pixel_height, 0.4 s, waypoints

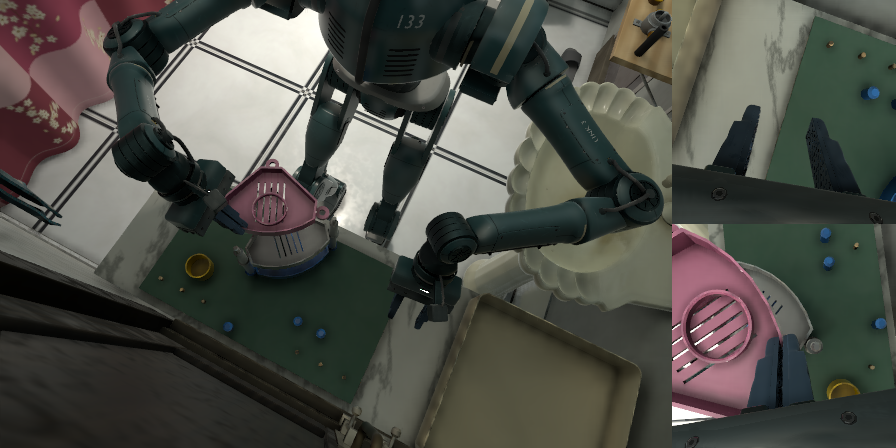R -148 662 240, 44 88 -17, -37 0 -93, 2. L 155 744 97, -17 88 -44, -93 0 37, 40. Base. Camera 899, 3 94 35, 100 -3 0

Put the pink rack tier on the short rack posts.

R258247226499470500499 B500500500
